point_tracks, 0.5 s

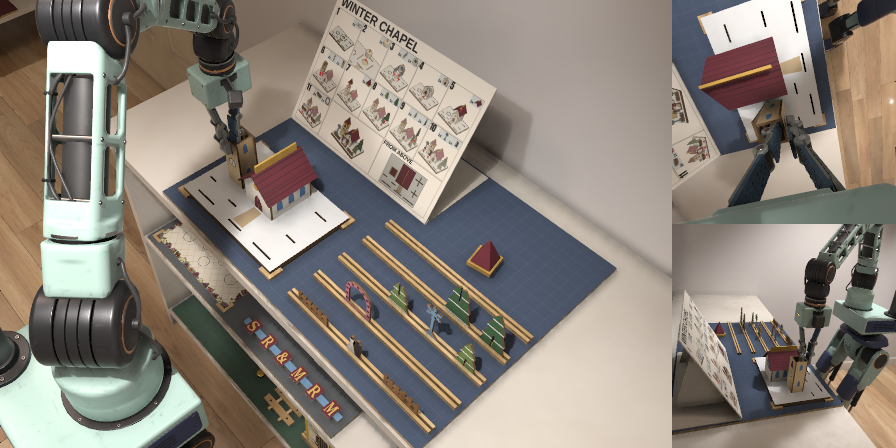R -205 -161 1367, 0 64 77, -75 51 -42, 12. Base. Camera 1914, 0 -64 -77
0: (221.2, 91.5, 1.274)
1: (235.7, 136.2, 1.373)
2: (222.3, 143.7, 1.360)
base: (0.000, 0.000, 0.000)

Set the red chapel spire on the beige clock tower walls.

0: (219.6, 85.9, 1.264)
1: (235.0, 130.9, 1.364)
2: (220.2, 139.3, 1.350)
